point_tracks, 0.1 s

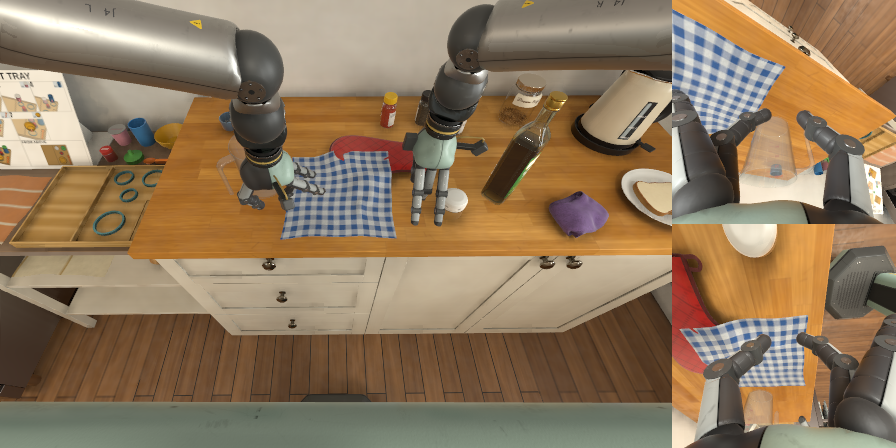R 175 -84 665, -7 57 82, 0 82 -57, 29, tips 0 -24 145, 23 103 129, 0 22 147, -23 103 129. L -133 -50 635, -11 43 89, -90 34 -28, 29, tips 0 24 145, 23 -102 130, 0 -22 146, -23 -100 131. Base. Head 0 55. Camera 1542, 0 -57 -82
0: (434.6, 140.3, 0.567)
1: (414.5, 175.9, 0.679)
2: (417.9, 192.9, 0.651)
3: (0.000, -0.024, 0.145)
4: (0.023, 0.103, 0.129)
5: (0.000, 0.022, 0.147)
6: (-0.023, 0.103, 0.129)
10: (265.0, 163.4, 0.527)
11: (258.9, 202.6, 0.628)
12: (281.6, 195.1, 0.641)
13: (0.000, 0.024, 0.145)
14: (0.023, -0.102, 0.130)
15: (0.000, -0.022, 0.146)
16: (-0.023, -0.100, 0.131)
base: (0.000, 0.000, 0.000)
head: (0.002, 0.960)

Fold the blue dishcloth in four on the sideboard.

0: (428.5, 138.4, 0.582)
1: (409.8, 173.3, 0.695)
2: (413.0, 189.9, 0.667)
3: (0.000, -0.025, 0.145)
4: (0.023, 0.102, 0.129)
6: (-0.023, 0.102, 0.129)
10: (278.1, 160.5, 0.545)
11: (268.3, 199.9, 0.643)
12: (288.9, 190.3, 0.661)
13: (0.000, 0.025, 0.145)
14: (0.023, -0.103, 0.129)
15: (0.000, -0.023, 0.146)
16: (-0.023, -0.104, 0.128)
